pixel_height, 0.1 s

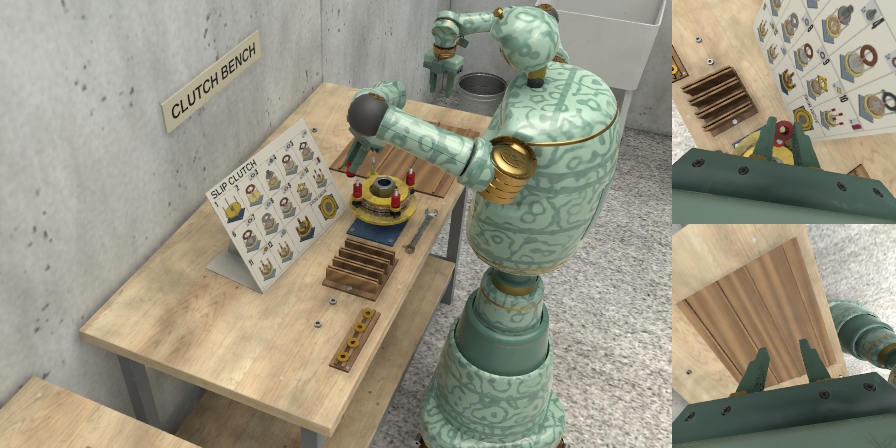R 317 1057 1946, 0 100 0, 81 0 -58, 43. L 34 1060 1549, -46 87 -20, -40 1 92, 22. Base. Camera 1273, 0 63 78, 100 1 0

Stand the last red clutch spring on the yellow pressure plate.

R440090216 L360155211501503500478 B500500500
